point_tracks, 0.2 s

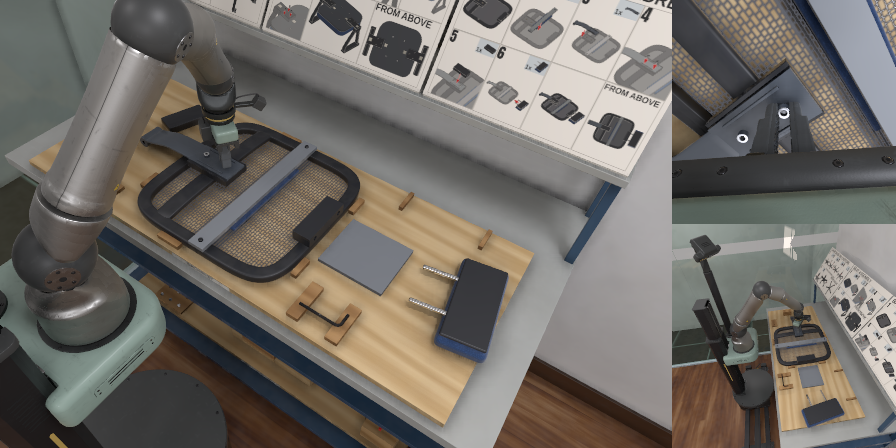R -254 -147 1188, -7 66 75, 40 71 -59, 10. Base. Camera 1628, 5 -67 -74
0: (218.9, 116.2, 1.098)
1: (222.4, 154.6, 1.197)
2: (226.0, 163.0, 1.179)
base: (0.000, 0.000, 0.000)

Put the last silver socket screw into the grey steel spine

0: (218.5, 117.3, 1.099)
1: (225.3, 156.6, 1.196)
2: (223.2, 162.4, 1.183)
